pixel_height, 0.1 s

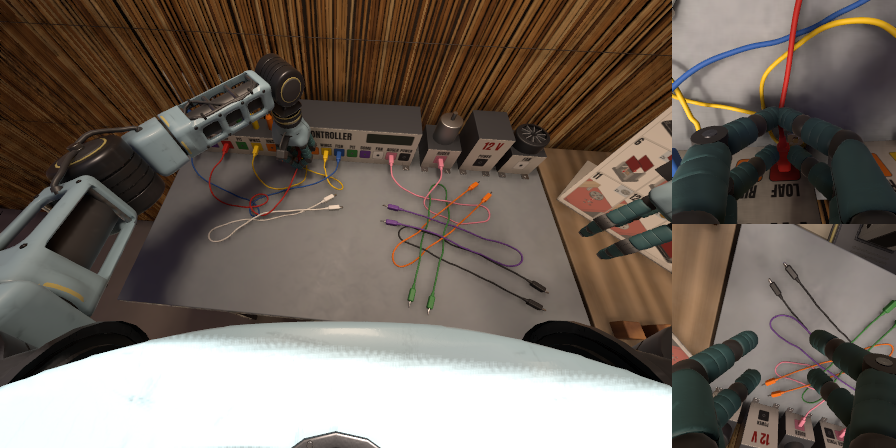R 412 331 147, -1 100 0, -96 -1 -29, 40, tips 18 -28 131, 19 28 131, -19 28 131, -19 -28 131. L -101 500 444, 0 100 5, -99 -1 16, 0, tips 19 1 129, 19 -8 130, -19 -11 130, -19 10 130. Base. Head 0 63. Camera 543, 0 89 45, 100 0 0

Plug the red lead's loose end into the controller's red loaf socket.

R578225198500508500499t500500500i500500500m500500500r500499500 L297158043500500500500t500505498i500509493m500510493r500490493 B500500500
